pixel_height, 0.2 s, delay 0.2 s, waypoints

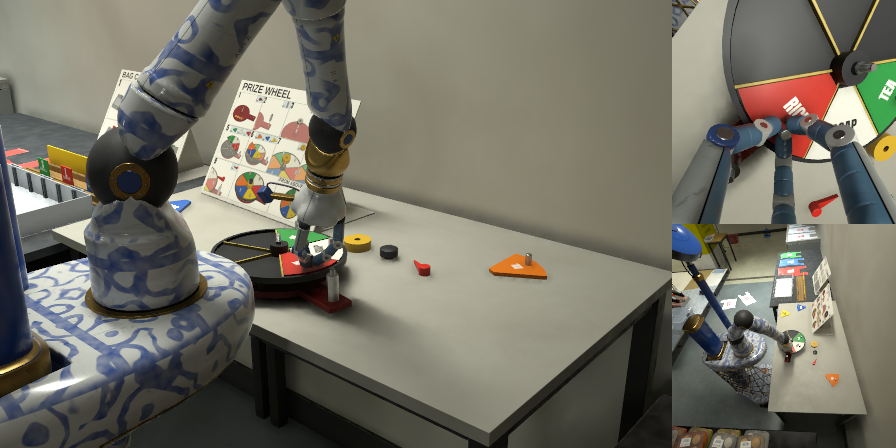R -56 505 1198, -18 95 25, 51 -13 85, 7, tips 0 -12 146, 10 5 147, -11 6 146. Base. Camera 576, -1 35 94, 100 2 0

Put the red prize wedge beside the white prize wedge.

R309255074499500500501t500499500i501501500m499501500 B500500500
